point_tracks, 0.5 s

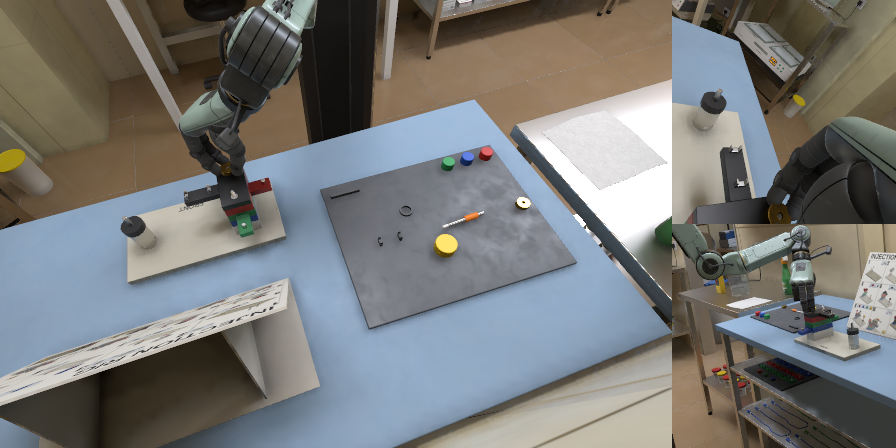R -194 -104 624, 4 53 85, -92 -31 24, 15, tips 18 39 149, 31 73 150, 8 72 150, -14 52 67. Base. Camera 600, -4 -53 -85
0: (201.5, 110.3, 0.522)
1: (234.3, 167.2, 0.619)
2: (218.0, 161.9, 0.628)
3: (0.018, 0.039, 0.149)
4: (0.031, 0.073, 0.150)
5: (0.008, 0.072, 0.150)
6: (-0.014, 0.052, 0.067)
base: (0.000, 0.000, 0.000)

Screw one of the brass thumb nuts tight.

0: (200.9, 111.2, 0.522)
1: (234.8, 167.7, 0.619)
2: (216.9, 162.6, 0.627)
3: (0.018, 0.038, 0.149)
4: (0.031, 0.075, 0.150)
5: (0.007, 0.073, 0.150)
